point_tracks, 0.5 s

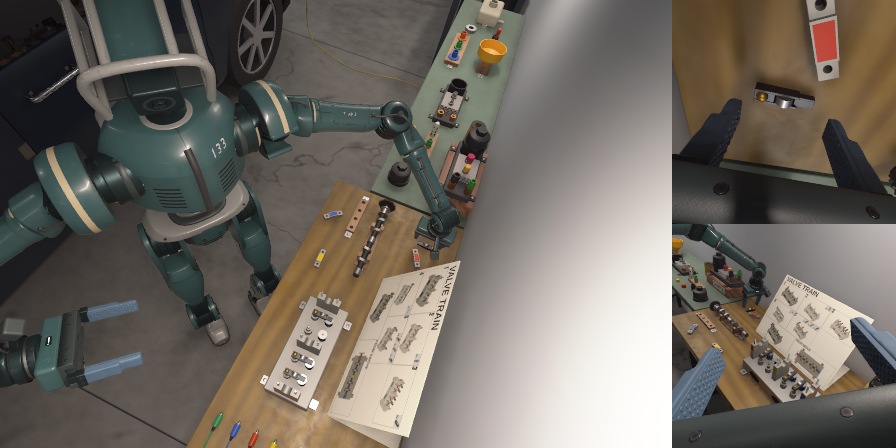R -336 177 626, 89 -17 41, 44 52 -73, 110. L 300 53 1232, 1 32 95, -90 -42 16, 72. Base. Camera 1903, 9 -53 -84
0: (42.1, 353.5, 0.576)
1: (128.9, 303.7, 0.674)
2: (132.7, 361.6, 0.578)
10: (436.7, 227.9, 1.119)
11: (414.7, 233.5, 1.239)
12: (441.2, 245.5, 1.225)
base: (0.000, 0.000, 0.000)

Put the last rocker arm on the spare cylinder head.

0: (42.1, 353.5, 0.576)
1: (128.8, 303.7, 0.673)
2: (132.6, 361.6, 0.578)
10: (436.3, 228.4, 1.121)
11: (414.6, 234.1, 1.241)
12: (441.1, 246.0, 1.227)
